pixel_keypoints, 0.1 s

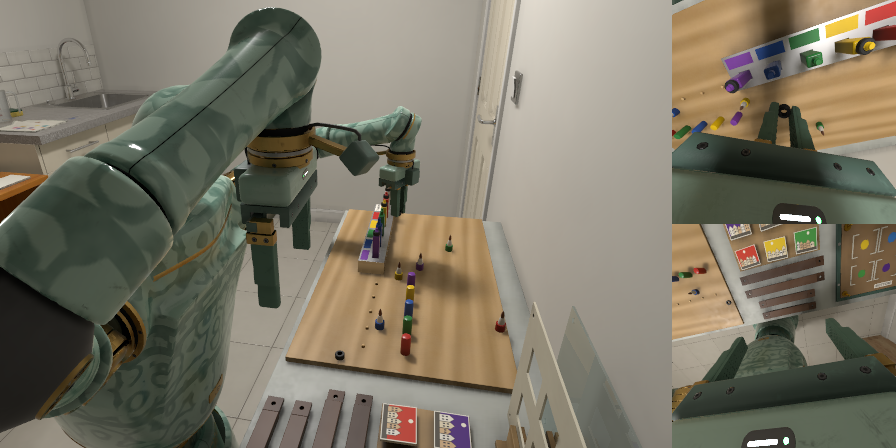R -54 44 483, 0 90 43, -19 43 -88, 110. L 156 -36 1093, 1 90 43, 65 -33 68, 16. Base. Camera 590, -1 -90 -43

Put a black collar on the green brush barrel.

R444402500466518500431609500 L552399532554463529548469534 B500500500
